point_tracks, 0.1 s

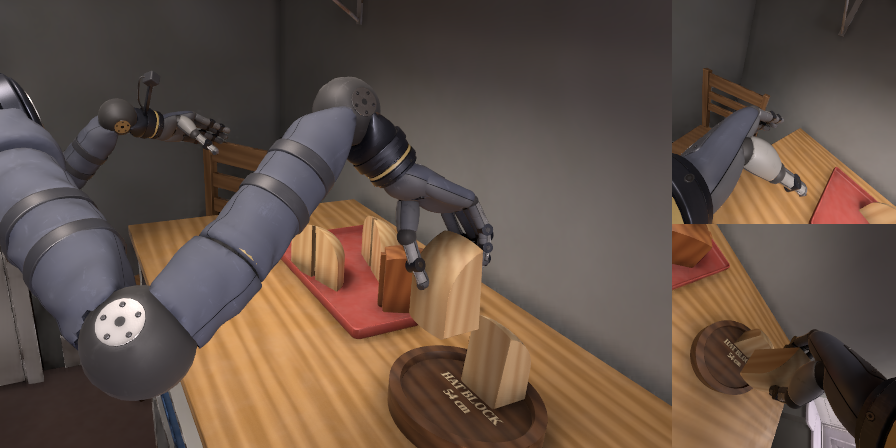R 126 58 668, 16 99 1, 87 -14 47, 44, tips 15 18 124, 21 77 125, 4 76 125, -12 75 121, -27 73 109. L -263 -188 1265, 86 46 23, -3 49 -87, 96, tips 15 12 123, 21 -106 124, 4 -106 125, -13 -107 122, -28 -104 102. Base. Camera 502, 4 -93 -35
0: (425.4, 171.8, 0.667)
1: (419.7, 276.6, 0.653)
2: (462.0, 266.7, 0.683)
3: (0.015, 0.018, 0.124)
4: (0.021, 0.077, 0.125)
5: (0.004, 0.076, 0.125)
6: (-0.012, 0.075, 0.121)
7: (-0.027, 0.073, 0.109)
10: (168.6, 112.3, 1.237)
11: (212.4, 149.0, 1.214)
12: (223.1, 130.5, 1.315)
13: (0.015, 0.012, 0.123)
14: (0.021, -0.106, 0.124)
15: (0.004, -0.106, 0.125)
16: (-0.013, -0.107, 0.122)
17: (-0.028, -0.104, 0.102)
base: (0.000, 0.000, 0.000)

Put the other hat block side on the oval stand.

0: (428.7, 173.4, 0.662)
1: (427.4, 277.9, 0.651)
2: (460.5, 270.6, 0.673)
3: (0.016, 0.054, 0.112)
4: (0.021, 0.055, 0.120)
5: (0.004, 0.065, 0.122)
6: (-0.012, 0.070, 0.120)
7: (-0.027, 0.072, 0.109)
10: (168.5, 112.4, 1.237)
11: (212.3, 149.0, 1.214)
12: (223.0, 130.5, 1.316)
